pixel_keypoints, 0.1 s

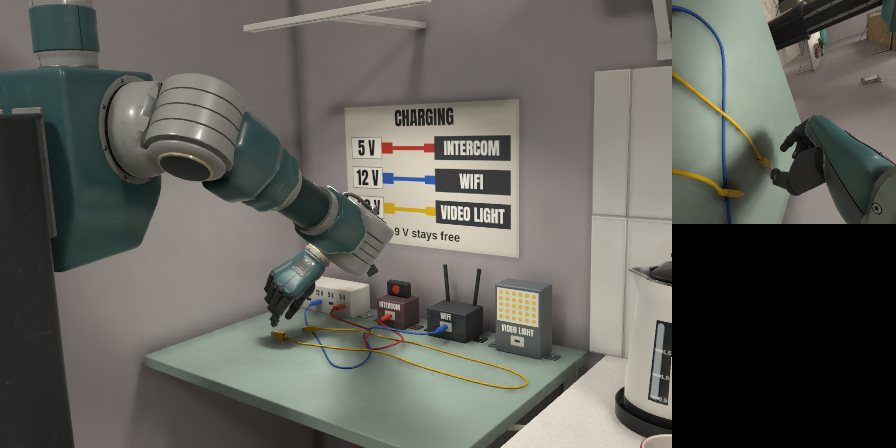R -108 188 1337, -37 80 47, -58 20 -79, 17, tips 15 24 124, 15 69 125, 6 43 74, -10 40 66, -22 39 59. Base. Camera 455, -5 -98 -17

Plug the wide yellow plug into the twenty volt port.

R466584508451646506441654510t500500500i499500500m500500499r500500500l500500500 B500500500
